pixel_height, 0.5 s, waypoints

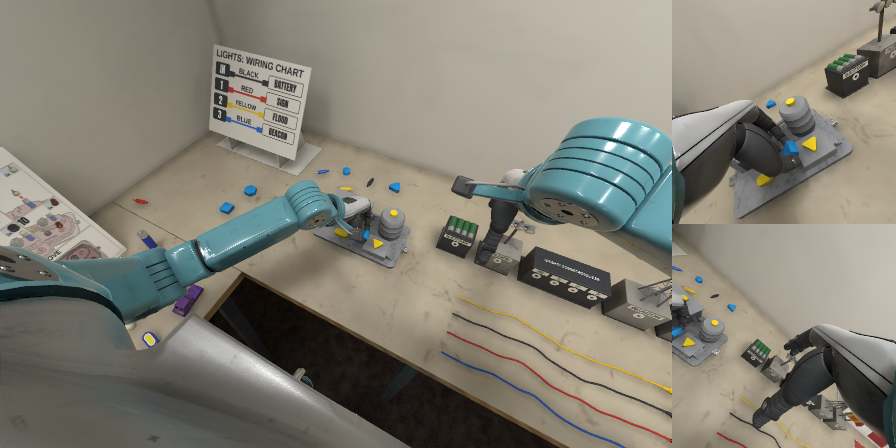R 241 347 269, 0 100 0, 48 0 88, 96, tips 15 -12 123, 21 106 124, 4 106 125. L 67 545 406, 27 96 -7, -48 7 -88, 9, tips 15 -29 124, 15 -63 126, 7 -44 63. Base. Head 29 52. Camera 610, 0 78 62, 100 0 0

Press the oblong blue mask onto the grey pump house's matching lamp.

R491227263 L346241067500500500491t501491498i502508498m500500500 B500500500
